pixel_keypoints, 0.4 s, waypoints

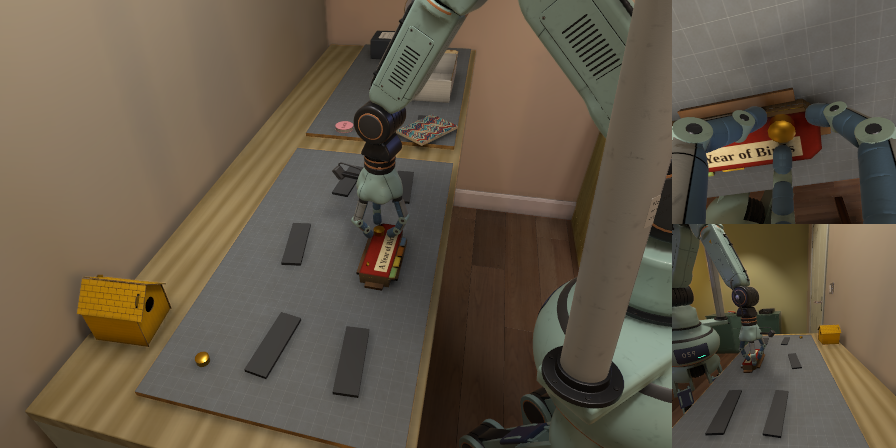R 91 7 999, 5 78 63, 84 -37 39, 38, tips 0 -25 146, 26 15 147, -24 12 146. Base. Camera 690, -5 -78 -63

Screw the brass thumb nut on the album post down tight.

R530427464518509465543492469t500498500i499499500m499501501 B500500500
